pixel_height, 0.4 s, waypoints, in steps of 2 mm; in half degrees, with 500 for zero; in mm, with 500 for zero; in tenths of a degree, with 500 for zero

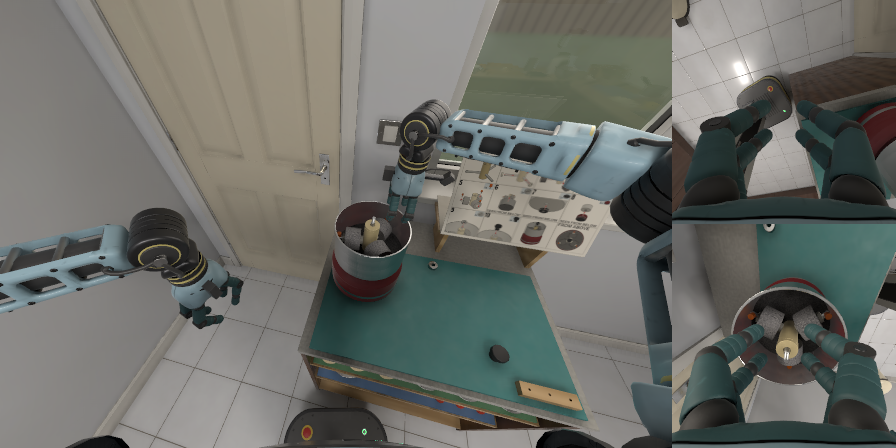R 156 388 415, 0 99 10, -18 10 -98, 41, tips 18 -28 131, 19 29 131, -19 28 131, -19 -28 131. L -244 463 199, 0 100 0, 50 -1 87, 26, tips 18 21 131, 19 -21 131, -19 -21 131, -19 21 131. Base. Camera 1543, 0 73 68, 100 0 0

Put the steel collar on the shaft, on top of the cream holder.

R425217570514570509501t500500500i500501500m500501500r500499500 L220304540500500500501i500500500m500499500r500501500 B500500500
